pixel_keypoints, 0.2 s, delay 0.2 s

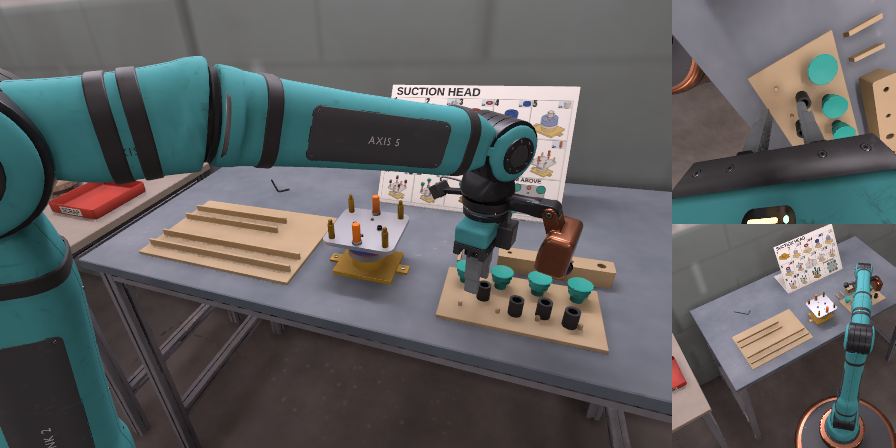R 229 87 655, 8 86 51, 60 -45 66, 36. Camera 1315, -8 -86 -51

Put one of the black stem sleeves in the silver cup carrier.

R650479511641589504642559516
